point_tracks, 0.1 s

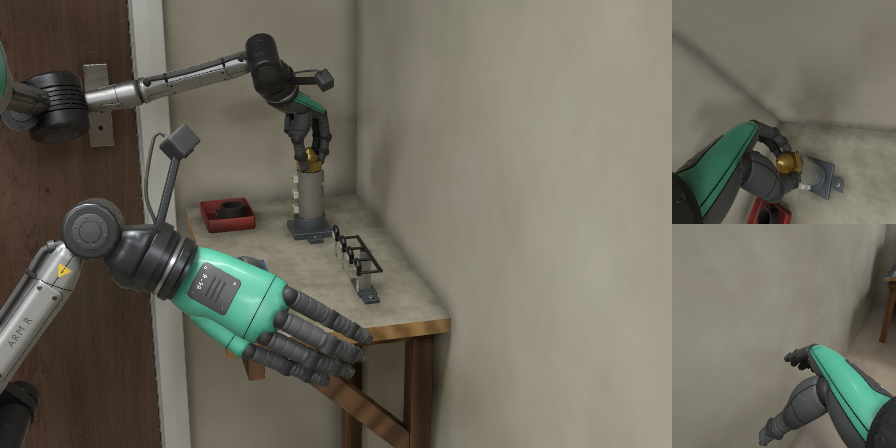R -19 87 971, 60 32 73, 65 33 -68, 96, tips 15 -12 123, 21 106 124, 4 106 125, -13 107 122, -28 104 102. L -47 -110 1767, 0 93 38, -51 33 -80, 30, tips 21 -25 124, 24 -71 125, 6 -69 125, -10 -41 57, -22 -41 52. Base. Camera 692, 0 -93 -37
0: (228.6, 279.6, 0.883)
1: (277.0, 292.0, 1.010)
2: (356.1, 340.3, 0.932)
3: (0.015, -0.012, 0.123)
4: (0.021, 0.106, 0.124)
5: (0.004, 0.106, 0.125)
6: (-0.013, 0.107, 0.122)
7: (-0.028, 0.104, 0.102)
10: (306.7, 90.3, 1.722)
11: (299.8, 162.7, 1.747)
12: (315.3, 154.6, 1.787)
13: (0.021, -0.025, 0.124)
14: (0.024, -0.071, 0.125)
15: (0.006, -0.069, 0.125)
16: (-0.010, -0.041, 0.057)
17: (-0.022, -0.041, 0.052)
base: (0.000, 0.000, 0.000)

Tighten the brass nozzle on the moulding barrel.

0: (228.7, 280.0, 0.883)
1: (277.1, 292.3, 1.010)
2: (356.3, 340.8, 0.931)
10: (306.2, 90.0, 1.721)
11: (301.1, 160.8, 1.754)
12: (314.5, 155.8, 1.778)
13: (0.015, -0.060, 0.110)
14: (0.021, -0.050, 0.119)
15: (0.006, -0.053, 0.118)
16: (-0.011, -0.042, 0.057)
17: (-0.022, -0.042, 0.051)
